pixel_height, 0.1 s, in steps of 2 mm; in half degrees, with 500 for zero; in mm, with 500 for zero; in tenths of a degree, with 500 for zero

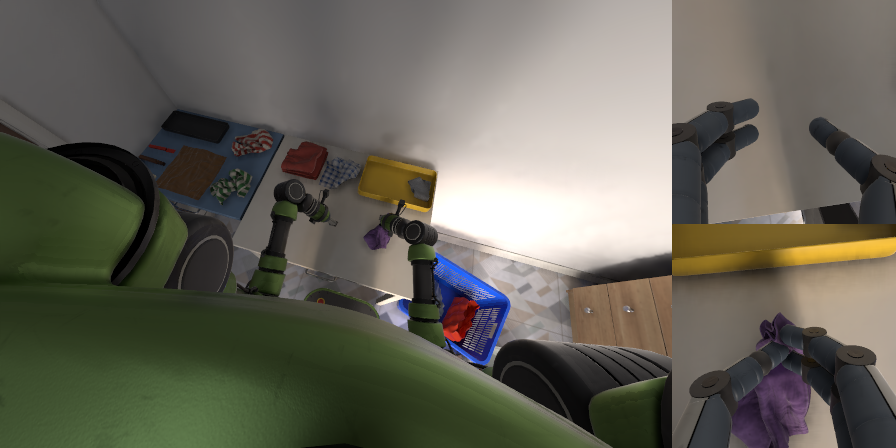R 217 810 366, 16 84 51, 96 0 -29, 0, tips 0 -5 146, 12 6 147, -12 4 148. L -46 798 358, 15 97 19, 87 -4 -49, 40, tips 0 29 145, 12 -28 147, -12 -28 147. Base. Camera 1670, 0 92 39, 100 0 0

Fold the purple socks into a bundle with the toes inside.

R389221428507500498501t500516492i500486494m500486493 L323219436500500500501t500500500i500500500m500500500 B500500500
